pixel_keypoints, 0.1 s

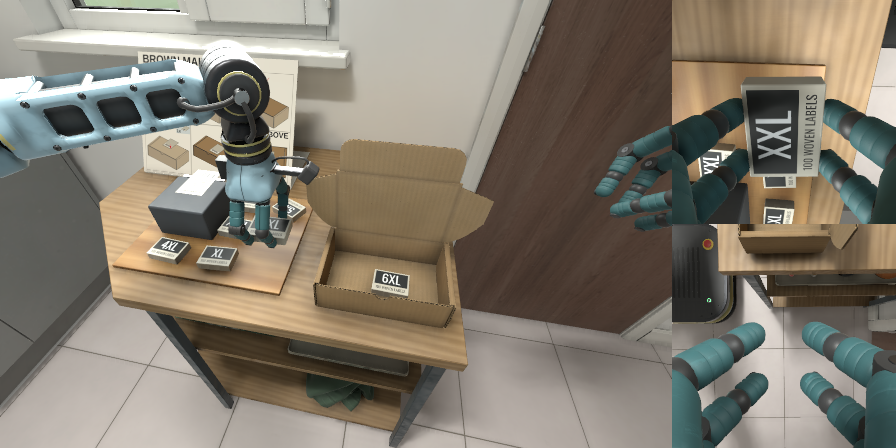R 345 -24 350, -39 62 68, 20 -67 72, 21, tips 19 -19 131, 19 19 131, -19 19 131, -19 -19 131. L -113 4 482, 0 72 69, -17 68 -71, 40, tips 19 28 130, 19 -28 131, -19 -28 131, -19 29 131. Base. Head 11 43. Camera 459, 0 -73 -68

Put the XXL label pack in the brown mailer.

R894336502800487497780450506t500500500i500500500m500500500r500500500 L454429492458537501466508480t500490498i500515496m500514496r500486497 B500500500
